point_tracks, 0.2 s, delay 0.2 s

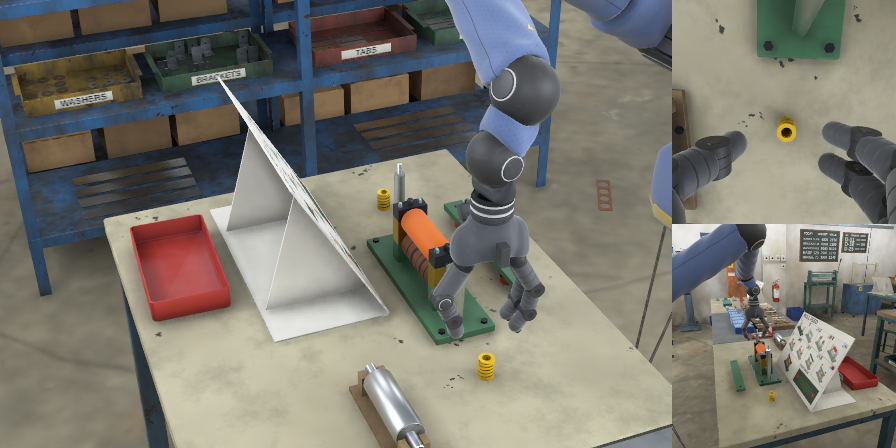R 212 137 1514, 2 85 53, 95 -18 25, 64, tips 0 -44 177, 15 43 178, -15 43 178. Base. Camera 1034, -3 -84 -54
0: (488.1, 248.5, 1.450)
1: (456.1, 324.4, 1.504)
2: (510.1, 312.4, 1.525)
3: (0.000, -0.044, 0.177)
4: (0.015, 0.043, 0.178)
5: (-0.015, 0.043, 0.178)
base: (0.000, 0.000, 0.000)

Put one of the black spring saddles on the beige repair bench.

0: (477.2, 181.8, 1.446)
1: (444.8, 258.9, 1.502)
2: (501.5, 249.9, 1.518)
3: (0.000, -0.045, 0.177)
